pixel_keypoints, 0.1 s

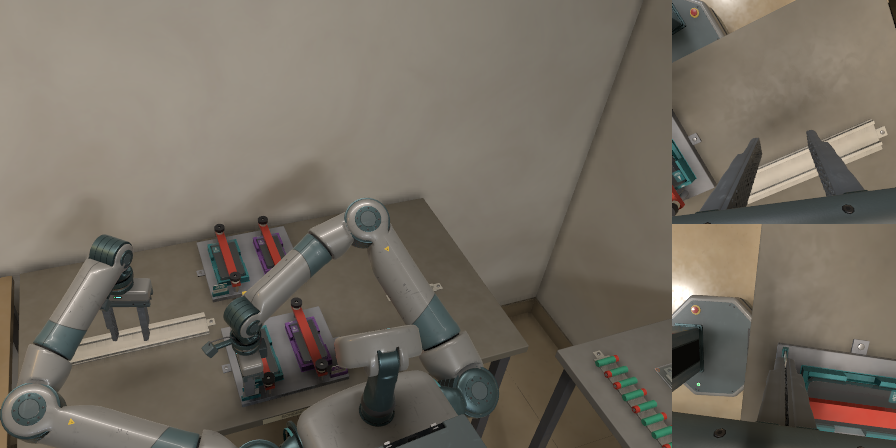R -210 397 1562, -5 76 65, -33 -63 71, 0. L -484 259 1526, -5 76 65, -100 0 -8, 60. Base. Camera 1379, 5 -76 -65

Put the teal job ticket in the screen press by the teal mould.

R411700503414750505413742501 L287610500 B500500500
